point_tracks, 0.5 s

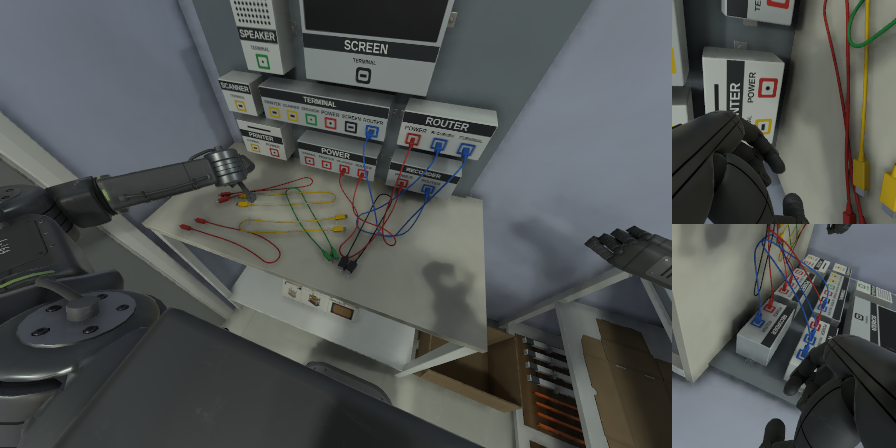R 495 34 402, 39 -39 83, -90 -34 27, 13, tips 15 22 90, 15 57 91, 6 36 62, -8 34 55, -18 33 50. L -291 -134 668, -59 27 76, -39 73 -56, 11, tips 15 -22 91, 15 -56 91, 5 -36 62, -8 -34 55, -18 -33 50. Base. Head 21 52. Camera 1395, 0 -61 -79
0: (666.5, 282.6, 0.302)
1: (621.7, 245.2, 0.398)
2: (599.2, 238.6, 0.407)
3: (0.015, 0.022, 0.090)
4: (0.015, 0.057, 0.091)
5: (0.006, 0.036, 0.062)
6: (-0.008, 0.034, 0.055)
7: (-0.018, 0.033, 0.050)
10: (249.7, 158.4, 0.577)
11: (234.3, 181.3, 0.660)
12: (240.9, 174.9, 0.677)
13: (0.015, -0.022, 0.091)
14: (0.015, -0.056, 0.091)
15: (0.005, -0.036, 0.062)
16: (-0.008, -0.034, 0.055)
17: (-0.018, -0.033, 0.050)
base: (0.000, 0.000, 0.000)
head: (0.358, 0.908)

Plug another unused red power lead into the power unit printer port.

0: (666.5, 282.5, 0.302)
1: (621.8, 245.2, 0.398)
2: (599.0, 238.5, 0.407)
3: (0.015, 0.021, 0.090)
7: (-0.018, 0.033, 0.049)
10: (236.2, 163.4, 0.669)
11: (221.2, 190.4, 0.730)
12: (223.7, 183.8, 0.750)
14: (0.015, -0.055, 0.091)
15: (0.005, -0.037, 0.061)
16: (-0.008, -0.035, 0.055)
